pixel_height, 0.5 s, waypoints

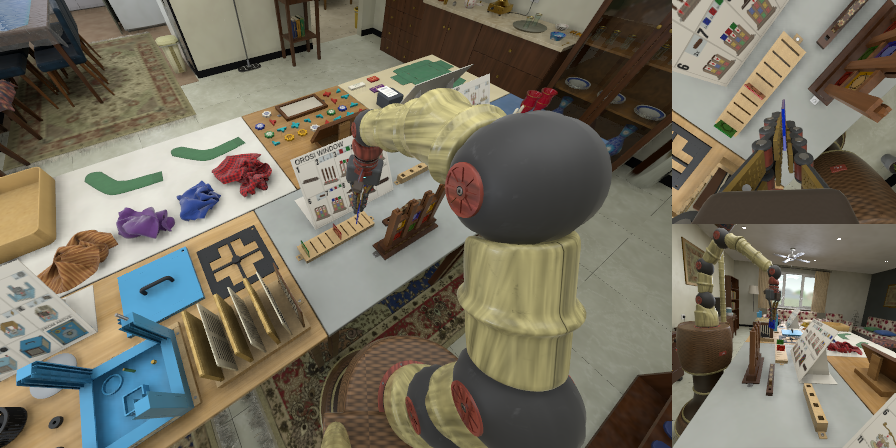R 76 624 516, -1 100 0, 97 1 -24, 3. Base. Camera 877, 0 81 58, 100 0 0

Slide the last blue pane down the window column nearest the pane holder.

R401186328500569499497 B500500500
